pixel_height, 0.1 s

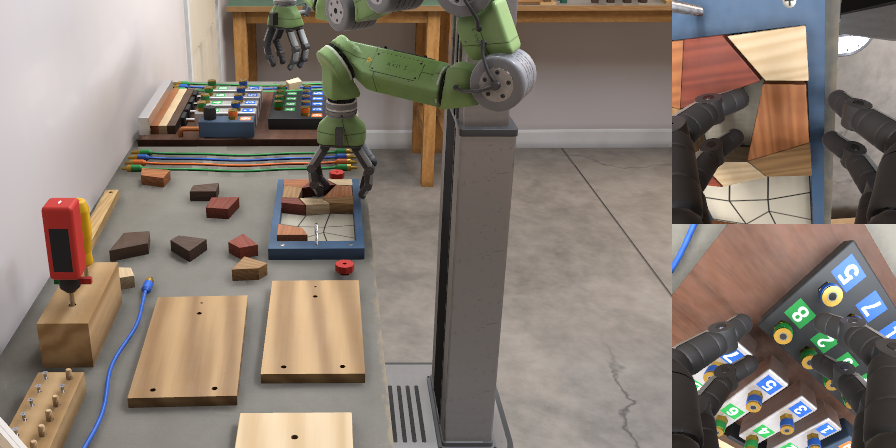R -131 550 2340, 0 100 0, 76 0 -65, 45, tips 19 -31 147, 18 30 147, -18 30 147, -18 -30 146. L 11 638 1653, 1 100 1, 99 -1 -12, 59, tips 19 40 147, 18 -34 146, -18 -42 147, -18 41 147. Base. Camera 679, 0 40 92, 100 0 0

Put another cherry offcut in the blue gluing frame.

R285061129500500500499t500499500i500501500m500500500r500501500 L340186041500500500517t500500500i500483500r500501500 B500500500
